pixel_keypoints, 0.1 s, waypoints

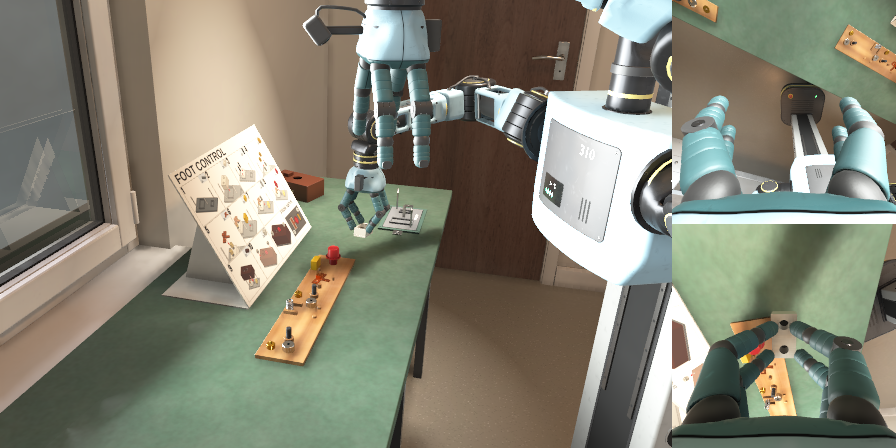R 62 -3 1325, -3 92 39, 92 17 -35, 11, tips 19 -13 129, 19 14 129, -19 19 131, -19 -19 131. L 57 -94 643, -2 92 39, -16 -39 91, 112, tips 19 66 131, 19 -66 131, -19 -66 131, -19 66 131. Base. Camera 617, 2 -92 -39

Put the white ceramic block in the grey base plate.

R538415522531488522539491522t500507497i500486494m500481492r500519493 L556198499537349499566396499 B500500500
